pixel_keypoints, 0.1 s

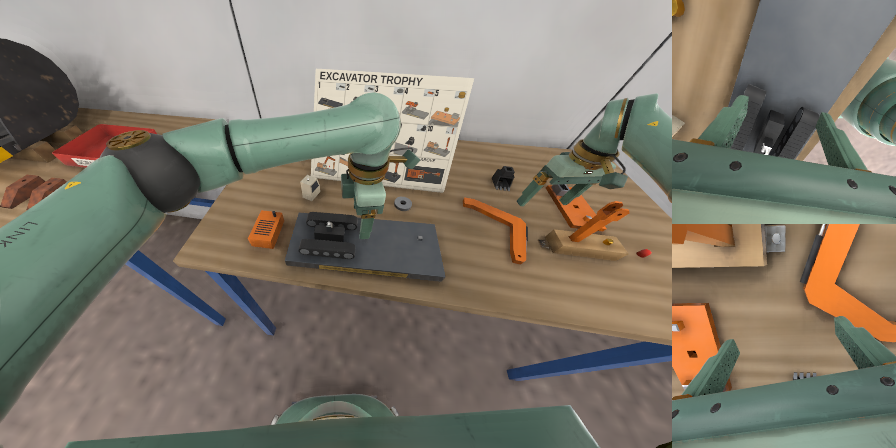R 540 -62 579, -1 63 78, -100 3 -4, 106. L 56 -13 491, 1 63 78, 9 77 -63, 76. Base. Camera 479, 0 -63 -78

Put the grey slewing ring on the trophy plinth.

R746404499 L530424499 B516497488
